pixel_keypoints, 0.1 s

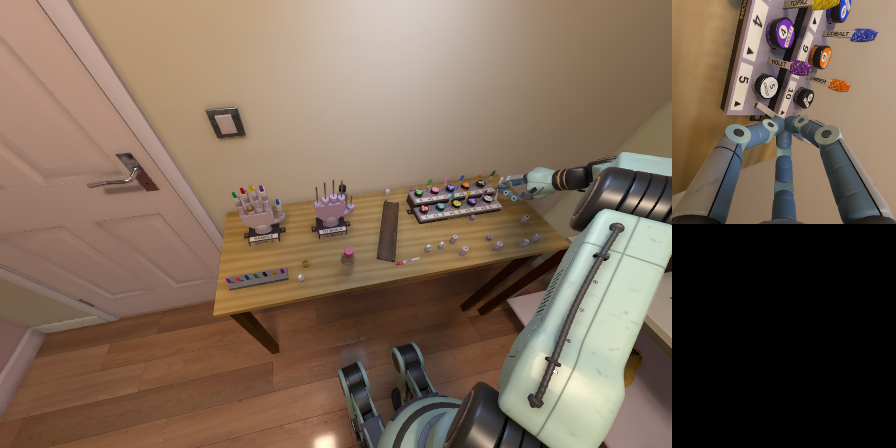R 579 -124 789, -34 -1 94, 2 -100 0, 0, tips 0 -7 147, 6 4 148, -7 4 147. Base. Camera 1301, 0 -63 -77

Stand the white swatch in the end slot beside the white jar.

R706437504665449504666441504t500504498i494497497m506496497 B500500500
